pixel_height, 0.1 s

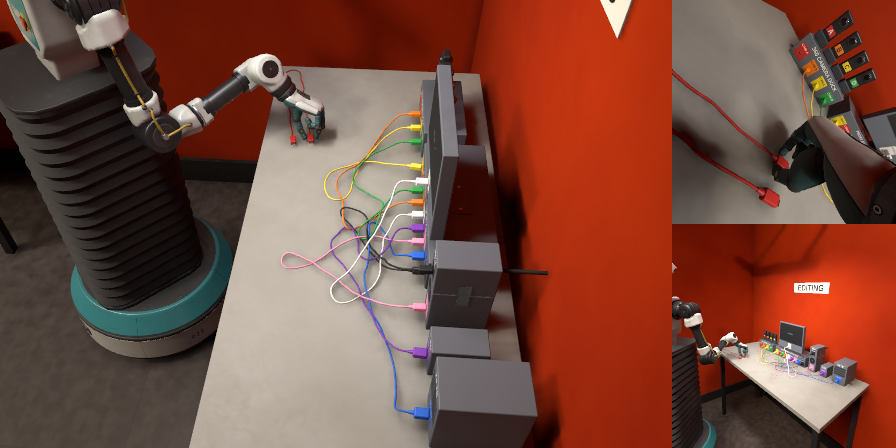R -71 1073 1329, 4 97 -25, 99 0 14, 7, tips 15 31 124, 15 63 126, 6 43 74, -10 40 66, -22 39 59. Base. Camera 1089, 0 73 68, 100 0 0

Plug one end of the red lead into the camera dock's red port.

R310134015500500500493t500504500i501493499m500500500r500500500l500500500 B500500500
